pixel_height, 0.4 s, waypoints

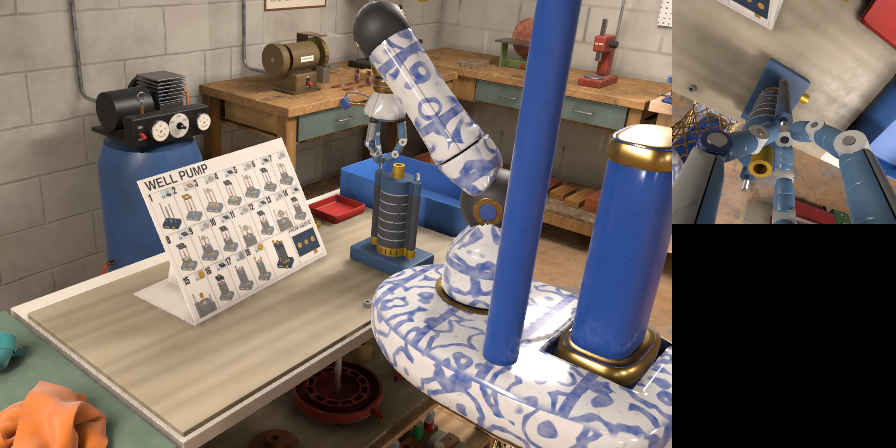R 124 468 1478, 0 100 0, 66 0 75, 12, tips 0 -14 146, 13 7 146, -12 7 146. Base. Camera 737, 2 40 92, 100 -4 0

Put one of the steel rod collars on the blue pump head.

R380158261500500500488t500507497i491493495m509495495 B500500500
